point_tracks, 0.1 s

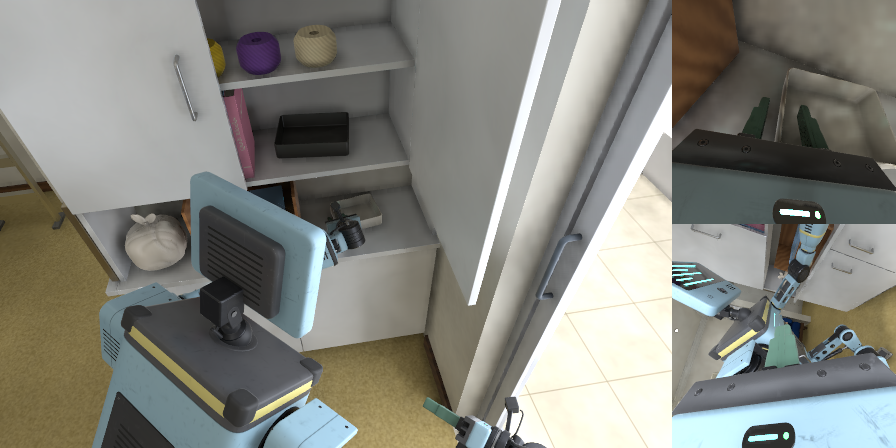R 192 369 882, -79 -35 50, 38 37 85, 0. L 3 -19 1535, -22 -25 94, 96 -25 16, 40. Camera 1108, -6 -71 -70
0: (486.1, 439.8, 0.822)
1: (428.5, 403.9, 0.874)
2: (430.4, 404.1, 0.891)
10: (343.9, 226.5, 1.421)
11: (343.8, 215.6, 1.539)
12: (327.6, 219.8, 1.530)

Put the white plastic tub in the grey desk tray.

0: (486.1, 439.8, 0.822)
1: (428.4, 404.0, 0.874)
2: (430.4, 404.1, 0.891)
10: (343.8, 226.5, 1.422)
11: (338.4, 217.0, 1.536)
12: (332.9, 218.4, 1.533)
